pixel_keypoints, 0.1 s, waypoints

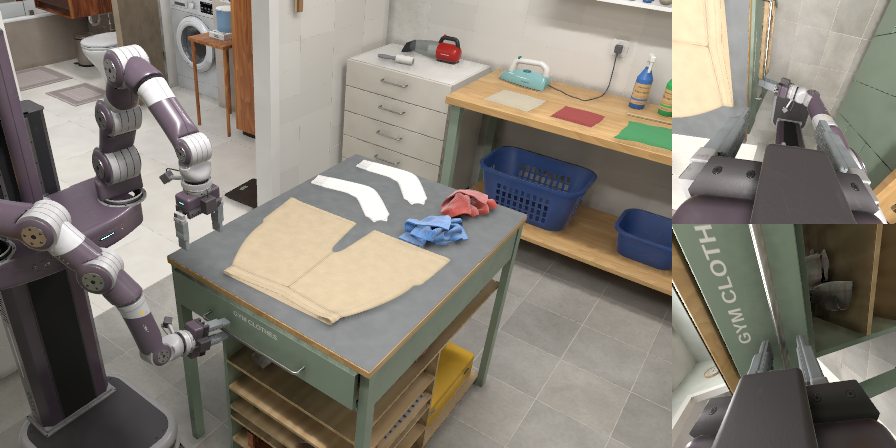R -326 303 1725, 64 -13 76, -21 92 34, 36. L -323 26 1439, -4 85 53, -61 39 -69, 94. Base. Camera 1911, 4 -85 -52

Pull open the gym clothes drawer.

R353673500388643500385667500 L361449500347529500383500500
